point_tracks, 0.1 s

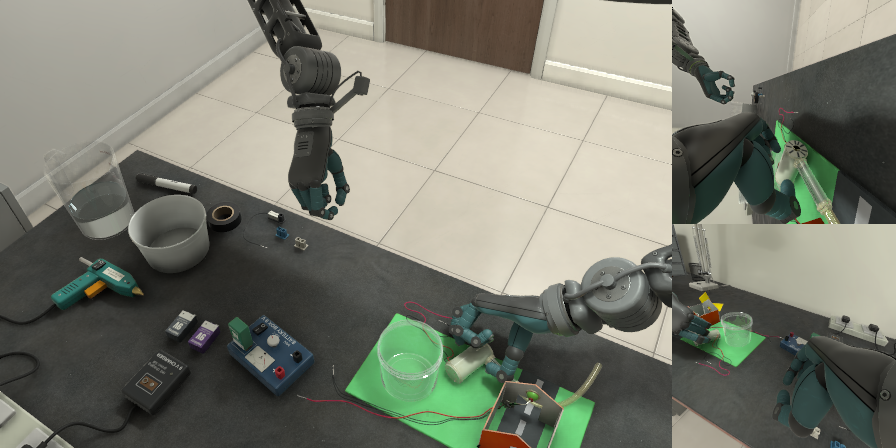R 3 -21 922, 39 76 51, -44 65 -62, 2, tips 18 35 106, 18 59 108, 6 44 74, -10 40 66. L 187 190 802, -50 83 26, 58 54 -60, 27, tips 16 -18 106, 16 -76 107, 6 -44 74, -10 -40 66. Base. Camera 740, -7 -71 -70
0: (305.6, 148.0, 0.860)
1: (340.0, 205.8, 0.929)
2: (334.1, 214.4, 0.915)
3: (0.018, 0.035, 0.106)
4: (0.018, 0.059, 0.108)
5: (0.006, 0.044, 0.074)
6: (-0.010, 0.040, 0.066)
10: (519.4, 290.9, 0.772)
11: (481.5, 371.0, 0.788)
12: (457.1, 347.9, 0.817)
13: (0.016, -0.018, 0.106)
14: (0.016, -0.076, 0.107)
15: (0.006, -0.044, 0.074)
16: (-0.010, -0.040, 0.066)
base: (0.000, 0.000, 0.000)

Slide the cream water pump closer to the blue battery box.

0: (305.5, 148.0, 0.860)
1: (340.0, 205.8, 0.929)
2: (334.1, 214.4, 0.915)
3: (0.018, 0.034, 0.106)
10: (519.1, 295.1, 0.778)
11: (481.6, 374.6, 0.794)
12: (457.3, 351.6, 0.823)
13: (0.016, -0.017, 0.106)
